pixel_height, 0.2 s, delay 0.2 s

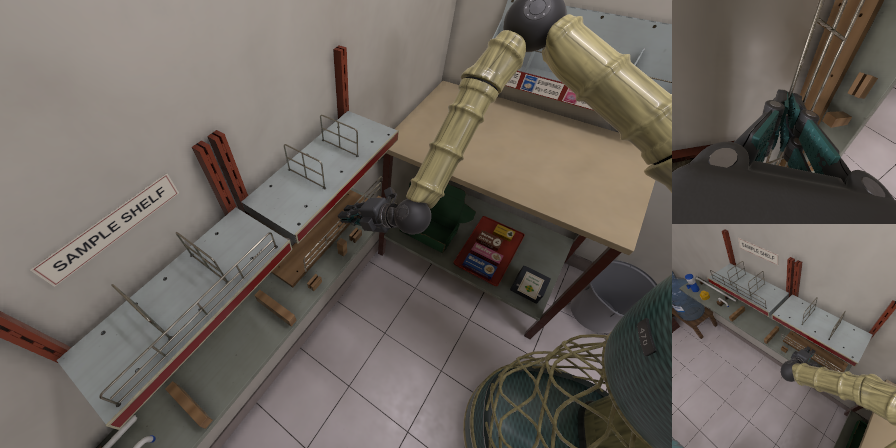R -14 780 649, -68 53 51, 42 85 -32, 3. Base. Camera 951, -5 79 62, 100 6 0

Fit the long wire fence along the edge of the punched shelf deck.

R365209229498500497497 B500500500
